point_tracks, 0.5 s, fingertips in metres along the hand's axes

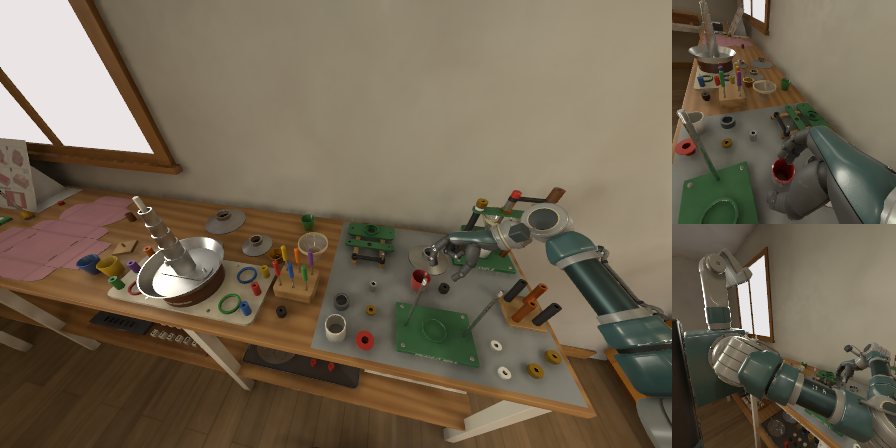R 279 114 573, -33 86 39, -60 -51 61, 43, tips 15 18 124, 23 76 125, 6 76 125, -10 40 66, -21 39 60. Base. Camera 605, 0 -75 -66
0: (470.8, 227.6, 0.526)
1: (455.6, 275.7, 0.553)
2: (433.3, 260.0, 0.592)
3 thumb: (0.015, 0.018, 0.124)
4 index: (0.023, 0.076, 0.125)
5 middle: (0.006, 0.076, 0.125)
6 ring: (-0.010, 0.040, 0.066)
7 little: (-0.021, 0.039, 0.060)
base: (0.000, 0.000, 0.000)

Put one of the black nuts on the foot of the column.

0: (471.1, 246.6, 0.582)
1: (457.7, 287.2, 0.622)
2: (438.4, 271.6, 0.661)
3 thumb: (0.015, 0.017, 0.125)
4 index: (0.024, 0.076, 0.125)
6 ring: (-0.010, 0.040, 0.067)
